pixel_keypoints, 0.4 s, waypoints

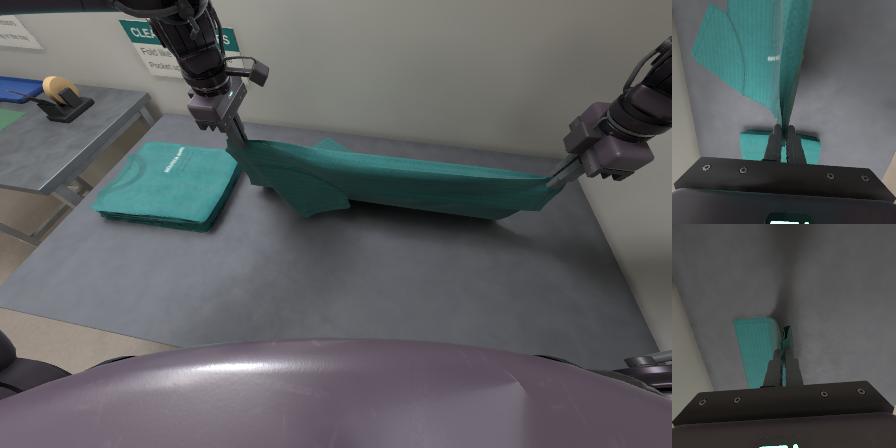R 408 -82 446, 2 45 89, -18 88 -44, 4. L -201 -176 506, 2 45 89, -18 88 -44, 6. Base. Head 0 57. Camera 568, 0 -54 -84

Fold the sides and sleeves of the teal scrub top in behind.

R787316505717395503719407510 L381261505405355504410339508 B500500500
